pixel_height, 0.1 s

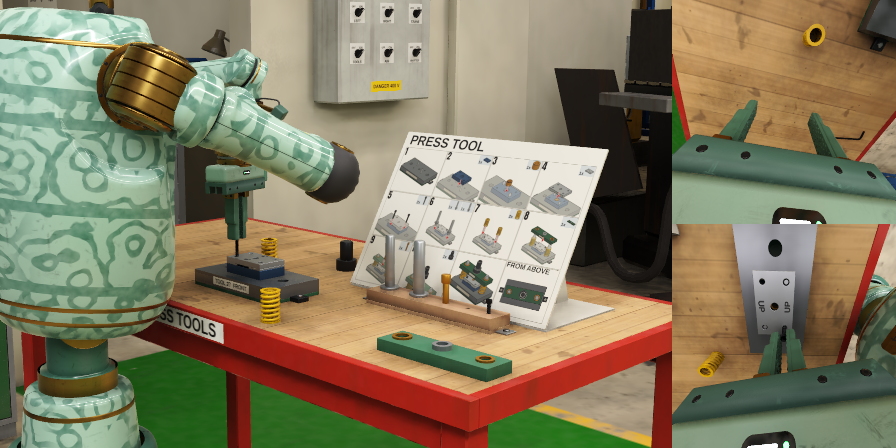R -174 340 1798, 1 100 -2, -53 -1 -85, 9. L -180 280 2082, -1 100 0, -73 0 -69, 72. Base. Camera 439, 0 18 98, 100 0 0

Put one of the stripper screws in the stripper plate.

R236234095500500500491 L246176159 B500500500
